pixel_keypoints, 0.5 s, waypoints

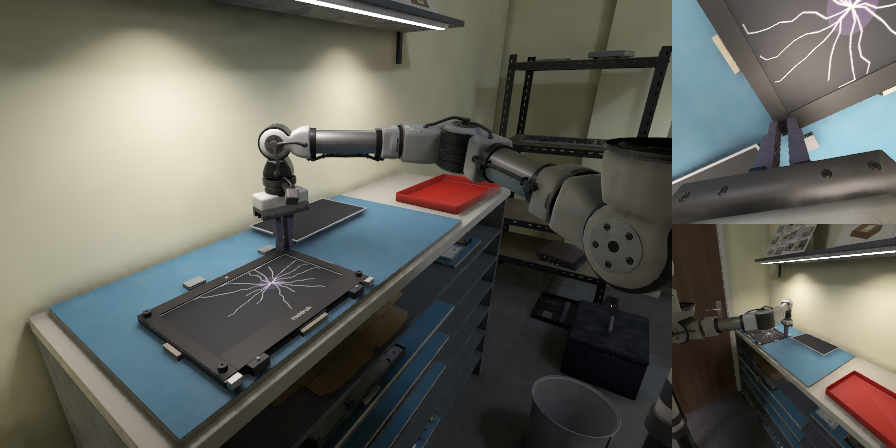R -115 44 822, 2 93 37, -80 23 -56, 11. Base. Camera 376, -2 -93 -36

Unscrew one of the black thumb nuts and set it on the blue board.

R444450499450525498445531499
